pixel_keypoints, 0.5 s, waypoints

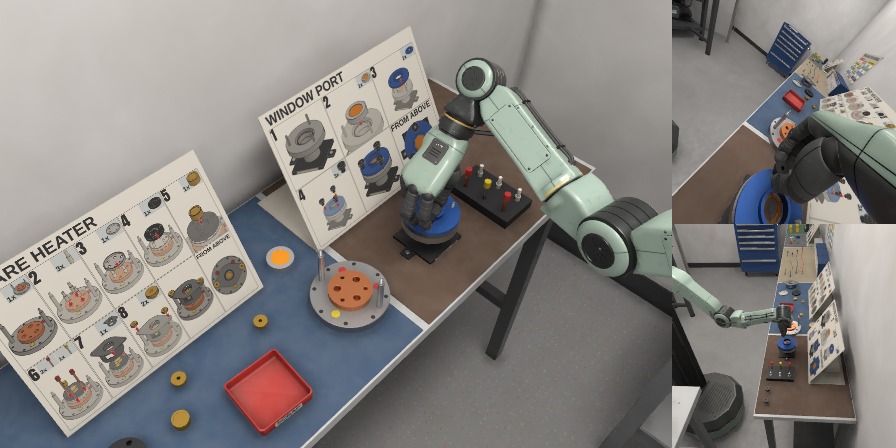R 174 -17 1193, 0 65 76, -71 54 -45, 17, tips 19 38 148, 30 74 149, 8 74 149, -13 51 67. Camera 1899, 0 -65 -76

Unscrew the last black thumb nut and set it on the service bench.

R604429459601496458590502467t501515496i499493498m500493497r500500500
